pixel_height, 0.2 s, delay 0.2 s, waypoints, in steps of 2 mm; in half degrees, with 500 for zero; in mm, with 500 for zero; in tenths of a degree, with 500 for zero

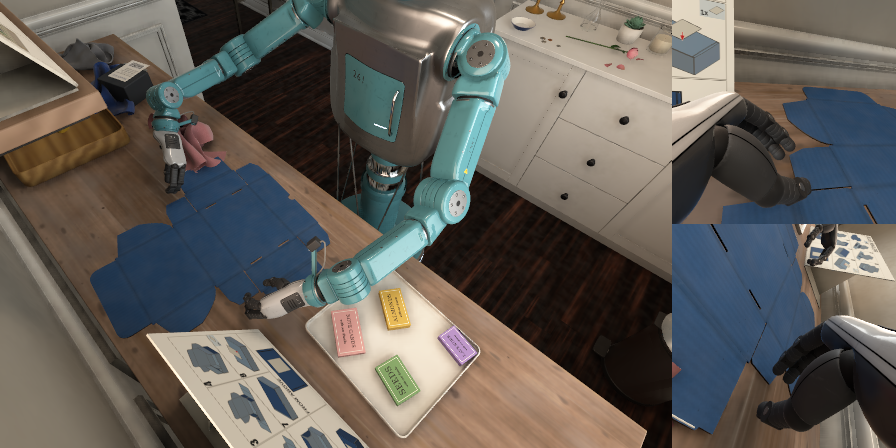R -425 734 683, -35 88 -31, 53 -8 -85, 33, tips 15 21 125, 21 69 126, 4 69 125. L -149 731 366, -59 61 53, 66 -1 75, 33, tips 15 -21 125, 21 -69 126, 4 -69 125. Base. Camera 1575, 2 80 60, 100 -3 0

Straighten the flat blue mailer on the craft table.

R173190407500501501485t500508500i500491500m500492500 L259296408499500500485t500493500i500509500m500508500 B500500500
